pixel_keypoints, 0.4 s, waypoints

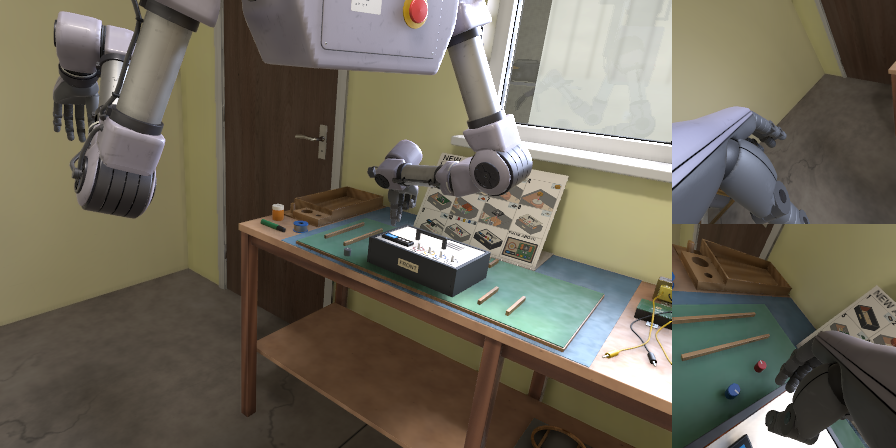R 168 -16 1341, -6 95 32, 21 -30 93, 31, tips 15 24 124, 22 70 126, 5 70 125, -11 40 66, -27 38 60. L -504 -172 960, -6 94 32, 55 30 -78, 96, tips 15 12 123, 26 -105 124, 5 -106 125, -16 -106 122, -40 -102 103. Base. Camera 536, 7 -94 -32

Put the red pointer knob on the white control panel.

R556428560556489558548480560t500500500i500500500m500500500r500500501l500500500 L250283500t500500500i500500500m500500500 B500500500
